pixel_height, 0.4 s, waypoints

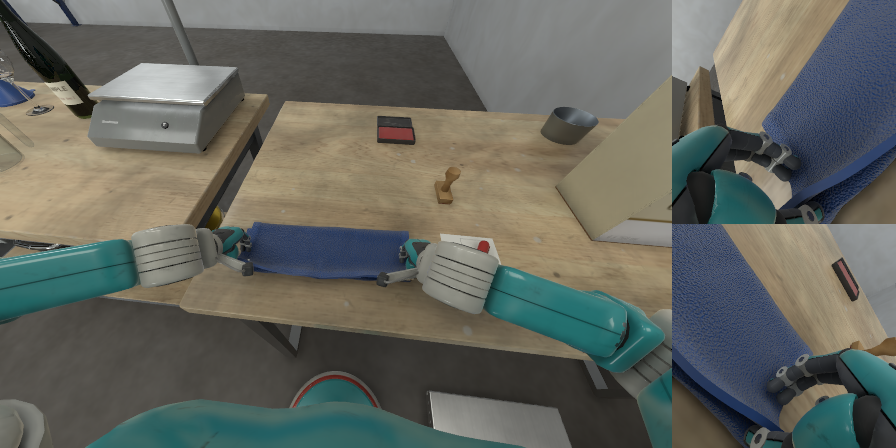R 124 366 181, 0 100 0, 8 0 100, 22, tips 10 15 82, 16 47 83, 4 47 83, -7 27 43, -14 26 39. L -171 367 206, 0 100 0, -8 0 -100, 22, tips 10 -15 82, 15 -46 83, 4 -47 83, -6 -27 44, -14 -26 39. Camera 392, 0 80 60, 100 0 0

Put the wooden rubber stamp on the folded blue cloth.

R415263056500500500523t500488500i500512500m500511500r500500500l500500500 L235263038500500500508t500507500i500493500m500493500r500500500l500500500
